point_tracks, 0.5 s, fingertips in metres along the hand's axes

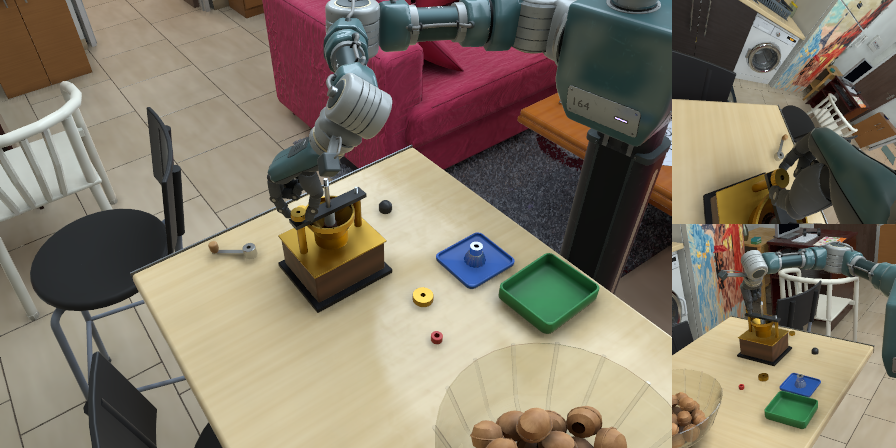R -61 -19 958, 7 73 68, -97 -11 22, 10, tips 15 29 124, 15 65 126, 6 43 74, -10 40 66, -21 39 59. Camera 796, -7 -74 -67
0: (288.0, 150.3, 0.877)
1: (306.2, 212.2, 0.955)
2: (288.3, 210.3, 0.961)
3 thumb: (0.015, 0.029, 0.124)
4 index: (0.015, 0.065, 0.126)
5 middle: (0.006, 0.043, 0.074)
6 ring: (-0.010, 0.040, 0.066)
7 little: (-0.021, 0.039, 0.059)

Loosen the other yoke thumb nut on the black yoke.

0: (287.1, 151.3, 0.878)
1: (301.3, 208.7, 0.964)
2: (291.9, 214.9, 0.955)
3 thumb: (0.016, 0.045, 0.119)
4 index: (0.018, 0.048, 0.120)
5 middle: (0.006, 0.044, 0.068)
6 ring: (-0.010, 0.040, 0.061)
7 little: (-0.020, 0.040, 0.055)
